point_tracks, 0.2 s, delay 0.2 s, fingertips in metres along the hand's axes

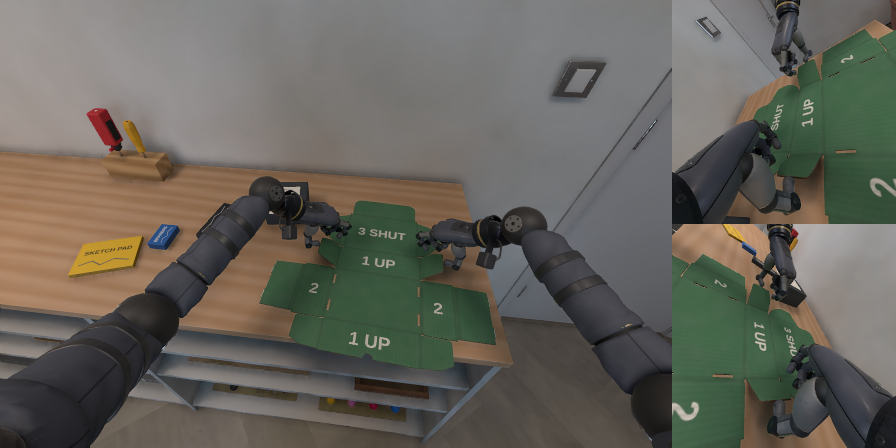R 242 82 738, -9 65 75, -75 -54 38, 27, tips 17 18 106, 16 76 108, 6 43 74, -10 40 66, -21 39 60. L -19 47 774, 11 67 73, -94 31 -15, 28, tips 17 -17 106, 16 -77 108, 6 -44 74, -10 -40 66, -21 -39 60. Base. Camera 622, 0 -71 -70
0: (452.7, 225.0, 0.648)
1: (442.5, 262.4, 0.729)
2: (425.7, 251.2, 0.747)
3 thumb: (0.017, 0.018, 0.106)
4 index: (0.016, 0.076, 0.108)
5 middle: (0.006, 0.043, 0.074)
6 ring: (-0.010, 0.040, 0.066)
7 little: (-0.021, 0.039, 0.060)
10: (321.0, 208.0, 0.686)
11: (318.7, 244.1, 0.770)
12: (336.2, 238.2, 0.777)
13 thumb: (0.017, -0.017, 0.106)
14 index: (0.016, -0.077, 0.108)
15 middle: (0.006, -0.044, 0.074)
16 ring: (-0.010, -0.040, 0.066)
17 little: (-0.021, -0.039, 0.060)
base: (0.000, 0.000, 0.000)

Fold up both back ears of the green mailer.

0: (429.6, 218.5, 0.650)
1: (421.6, 256.5, 0.731)
2: (406.0, 245.0, 0.750)
3 thumb: (0.019, 0.018, 0.106)
4 index: (0.016, 0.077, 0.108)
5 middle: (0.006, 0.044, 0.074)
6 ring: (-0.010, 0.040, 0.067)
10: (344.2, 207.8, 0.674)
11: (339.9, 244.9, 0.758)
12: (356.8, 238.3, 0.766)
13 thumb: (0.021, -0.018, 0.105)
15 middle: (0.006, -0.043, 0.075)
16 ring: (-0.010, -0.040, 0.067)
